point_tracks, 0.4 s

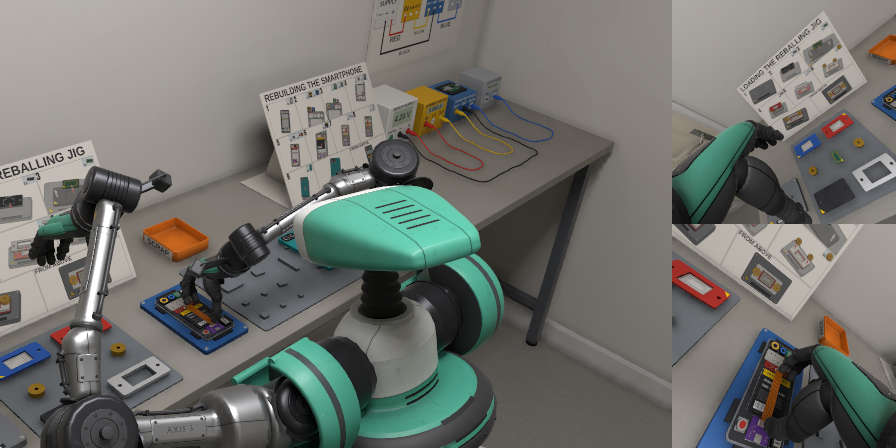R -264 165 1690, -13 86 49, -69 -43 58, 59, tips 14 9 125, 24 86 125, 6 81 124, -10 43 56, -22 42 51. L -397 73 1319, -12 86 50, 75 41 -51, 96, tips 15 12 123, 21 -106 124, 4 -106 125, -13 -107 122, -28 -104 102. Base. Camera 1055, 12 -86 -50
0: (204.8, 255.0, 1.631)
1: (213.8, 315.9, 1.667)
2: (189.8, 296.4, 1.713)
3: (0.014, 0.009, 0.125)
4: (0.024, 0.086, 0.125)
5: (0.006, 0.081, 0.124)
6: (-0.010, 0.043, 0.056)
7: (-0.022, 0.042, 0.051)
10: (76.1, 202.8, 1.259)
11: (101.5, 286.8, 1.290)
12: (56.6, 254.0, 1.349)
13: (0.015, 0.012, 0.123)
14: (0.021, -0.106, 0.124)
15: (0.004, -0.106, 0.125)
16: (-0.013, -0.107, 0.122)
17: (-0.028, -0.104, 0.102)
base: (0.000, 0.000, 0.000)

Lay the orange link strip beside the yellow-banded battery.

0: (204.8, 255.3, 1.630)
1: (216.6, 318.4, 1.662)
2: (187.3, 294.5, 1.718)
3: (0.015, 0.000, 0.125)
4: (0.024, 0.093, 0.125)
5: (0.006, 0.092, 0.125)
6: (-0.010, 0.040, 0.066)
7: (-0.021, 0.040, 0.058)
10: (76.1, 202.8, 1.259)
11: (101.5, 286.9, 1.289)
12: (56.5, 254.1, 1.349)
